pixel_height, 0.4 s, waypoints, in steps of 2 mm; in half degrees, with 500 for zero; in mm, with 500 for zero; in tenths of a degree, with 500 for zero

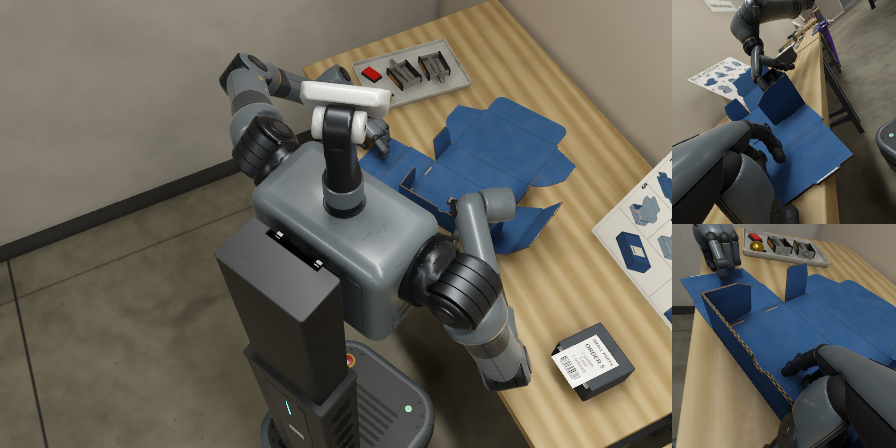R 233 1391 872, -35 92 -17, 22 26 94, 75, tips 16 -18 118, 29 104 124, 6 44 75, -13 40 67. L 41 1412 1134, 16 98 -14, -76 21 62, 30, tips 17 -14 108, 27 -78 109, 6 -44 75, -13 -40 67. Base. Camera 2219, -4 84 54, 100 5 0

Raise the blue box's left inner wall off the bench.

R454233406491499501485t500500500i499487503m500500500r500500500 L376153403500500501499t500499499i500500500m500500500r500500500 B500500500
